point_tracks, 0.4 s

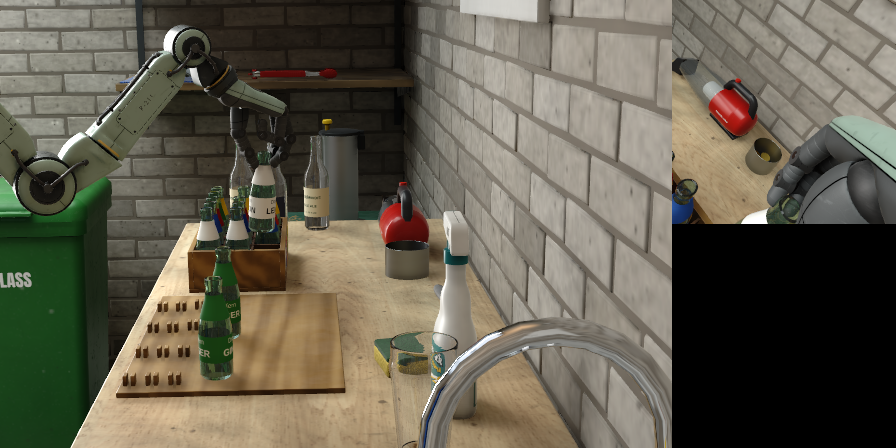R -136 -123 1962, 8 94 32, 93 -19 33, 17, tips 19 37 148, 30 72 149, 8 73 149, -14 52 67. Base. Camera 1466, -1 -98 -22
0: (256.2, 94.5, 1.923)
1: (253.4, 159.1, 1.956)
2: (271.9, 155.8, 1.968)
3: (0.019, 0.037, 0.148)
4: (0.030, 0.072, 0.149)
5: (0.008, 0.073, 0.149)
6: (-0.014, 0.052, 0.067)
base: (0.000, 0.000, 0.000)

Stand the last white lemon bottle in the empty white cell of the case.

0: (261.8, 102.6, 1.964)
1: (262.4, 164.8, 2.001)
2: (272.8, 162.7, 2.009)
3: (0.022, 0.056, 0.142)
4: (0.029, 0.063, 0.146)
5: (0.008, 0.064, 0.146)
6: (-0.014, 0.052, 0.068)
